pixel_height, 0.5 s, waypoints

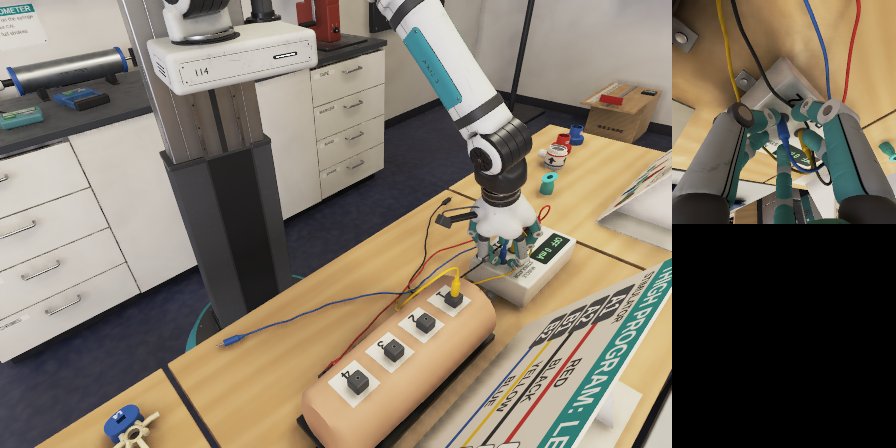R 288 504 593, 25 95 17, 79 -30 54, 37, tips 0 -20 147, 25 -8 147, 17 24 146, -17 24 147, -25 -8 147. Base. Camera 581, -3 58 82, 100 6 0

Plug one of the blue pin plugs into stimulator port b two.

R506224143496491500501t500500500i500500500m500501500r500501500l499500500 B500500500
